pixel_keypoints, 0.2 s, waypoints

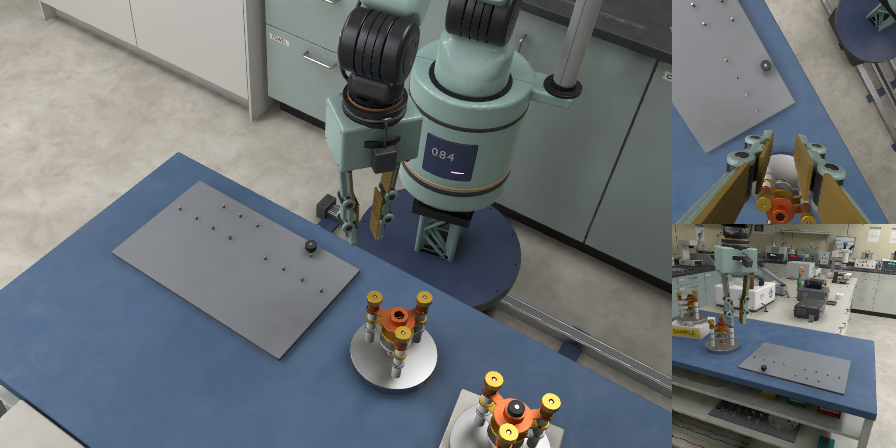R 46 4 1237, -3 69 72, 95 -19 23, 30. Base. Camera 1939, 4 -69 -73

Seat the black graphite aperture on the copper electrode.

R509410536492496533519484536 B500500500
